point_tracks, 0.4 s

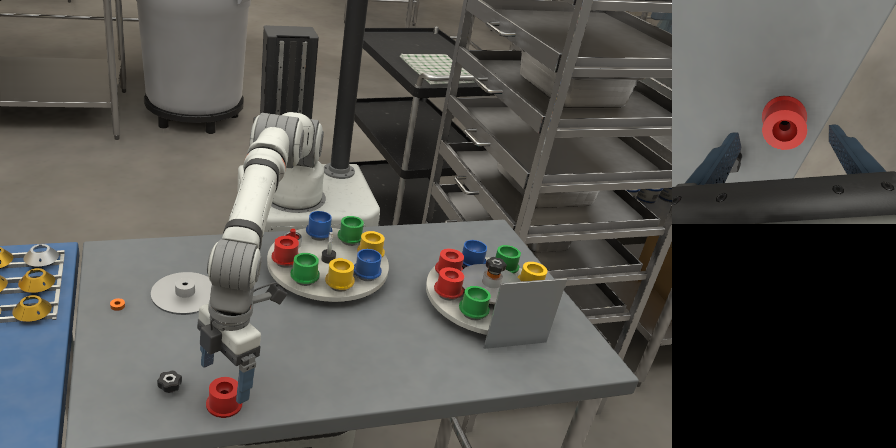R -186 255 1180, -14 86 48, 67 44 -60, 94. Base. Camera 912, 10 -85 -52
0: (228.9, 318.3, 1.122)
1: (205.0, 356.7, 1.214)
2: (243.8, 395.8, 1.145)
base: (0.000, 0.000, 0.000)

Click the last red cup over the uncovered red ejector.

0: (228.5, 321.9, 1.125)
1: (204.6, 360.1, 1.216)
2: (243.4, 399.2, 1.148)
